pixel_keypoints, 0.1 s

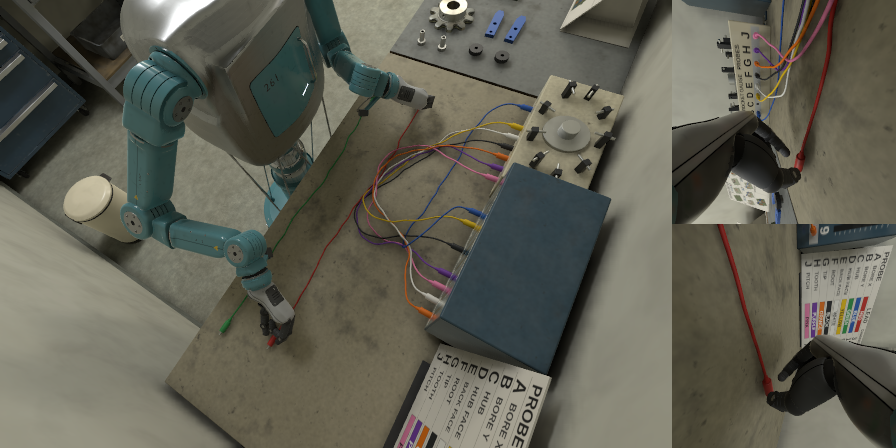R -147 258 780, -25 85 46, 83 43 -35, 10, tips 15 29 125, 15 65 125, 7 43 74. L 251 -361 976, 49 -29 82, -83 -43 34, 10, tips 15 -29 124, 15 -65 125, 6 -43 74. Base. Camera 821, -13 -37 -92

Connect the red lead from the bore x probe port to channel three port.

R447608518433660516443670516t500500500i500500500m500500500 L572319516578316515590322513t500500500i500500500m500500500 B500500500
